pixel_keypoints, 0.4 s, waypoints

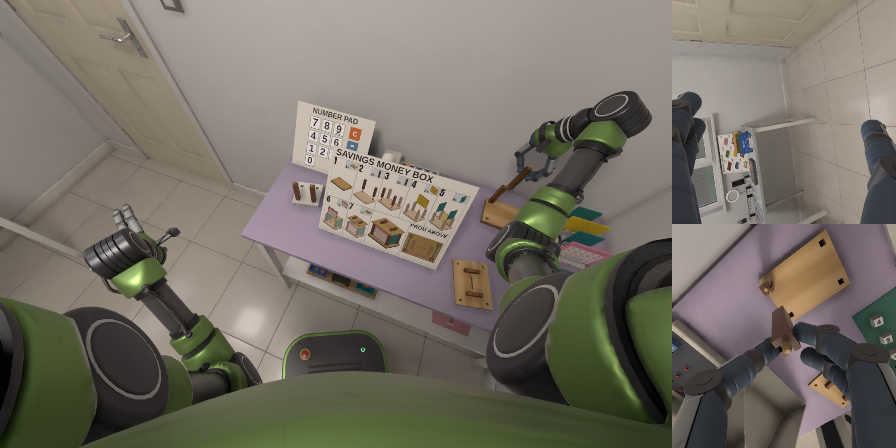R 562 -158 751, 5 51 86, 58 68 -44, 12, tips 0 -11 146, 12 16 148, -12 21 146. L -515 22 680, -58 -38 72, 28 74 62, 126, tips 0 75 145, 12 -74 147, -12 -74 147. Base. Head -4 61. Camera 806, 0 -49 -87

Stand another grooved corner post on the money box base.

R734409578704447564710452572t500505498i500494498m500500500 L310542500328538500287480500 B500500500
